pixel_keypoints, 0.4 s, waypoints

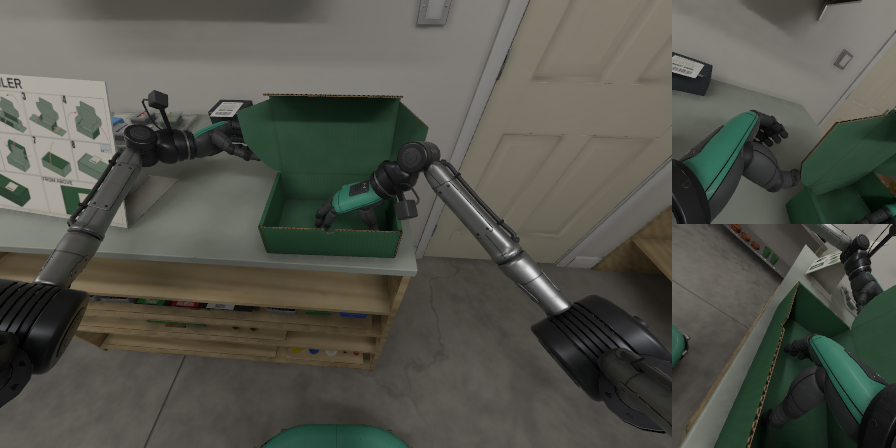R 25 21 554, -2 67 74, -99 -12 8, 96, tips 15 -11 122, 21 104 125, 4 107 125, -13 107 122, -28 104 102. L -183 -180 599, 91 29 30, -4 77 -63, 52, tips 15 -13 124, 21 -81 126, 4 -80 125, -12 -81 122, -27 -83 109. Base. Head 0 39. Camera 1292, 0 -69 -73

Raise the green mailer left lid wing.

R511460530536525519486517525t501504501i500501500m498502502r500500500l500500500 L364357427419403438425372450t500500500i500500500m500500500r500500500l500500500 B500500500
